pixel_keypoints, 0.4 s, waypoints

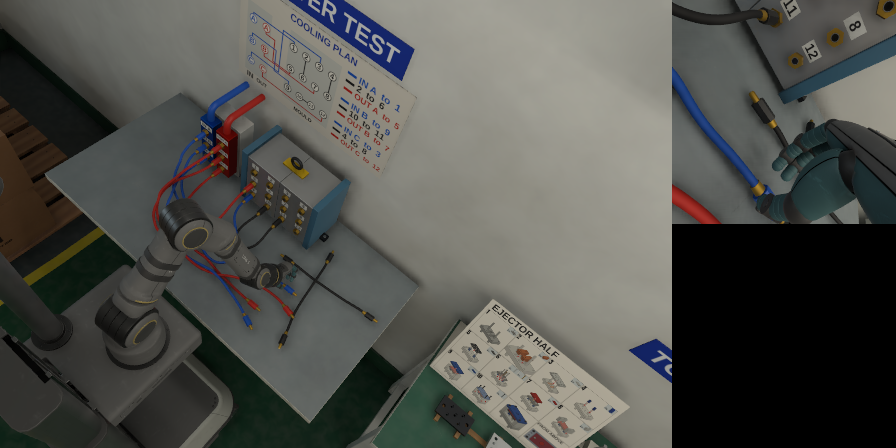R -154 174 1473, 2 61 79, 60 -64 48, 25, tips 13 21 105, 18 58 105, 4 58 106. Base. Camera 1392, 19 -50 -84

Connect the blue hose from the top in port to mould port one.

R443557512444595513451583510t500500500i500500500m500500500 B500500500
